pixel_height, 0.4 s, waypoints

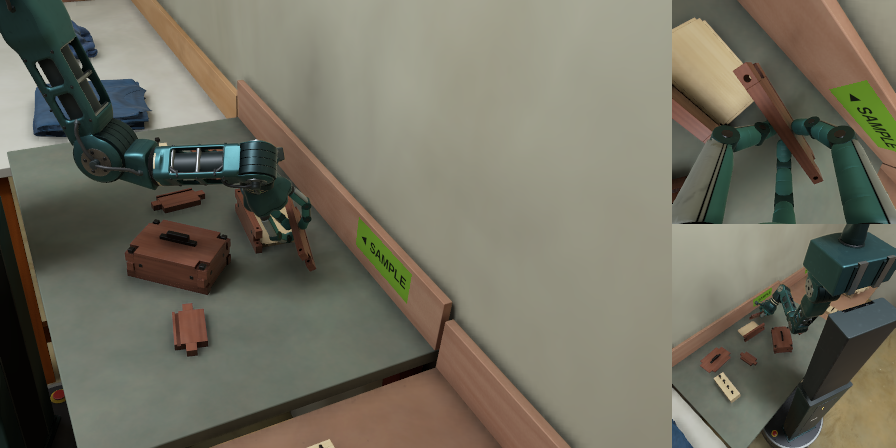R -32 780 1116, 46 85 25, 64 -12 -76, 18, tips 0 -16 151, 16 9 152, -14 8 151. Base. Camera 860, 4 56 82, 100 -7 0

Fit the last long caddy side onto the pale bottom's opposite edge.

R293211098472438463485t500502499i493496497m504499499 B500500500
